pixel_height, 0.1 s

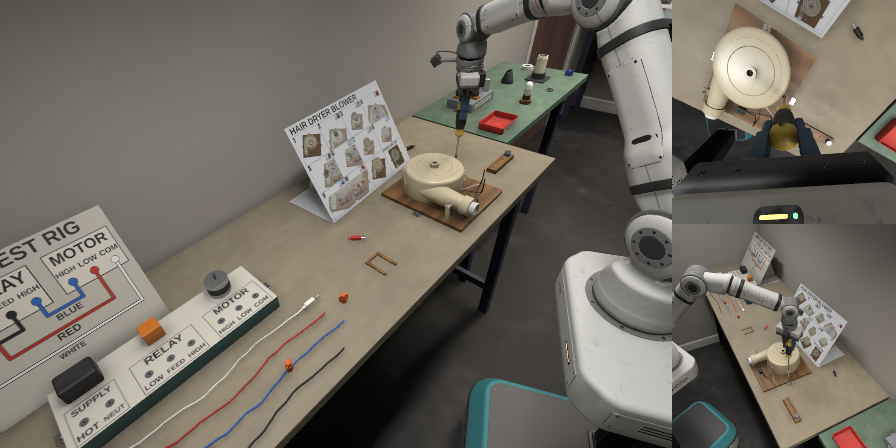R 326 467 1021, 0 100 0, 16 0 99, 31. Base. Camera 701, -5 64 77, 100 8 0

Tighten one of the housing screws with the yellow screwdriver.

R461112232500561501490 B500500500
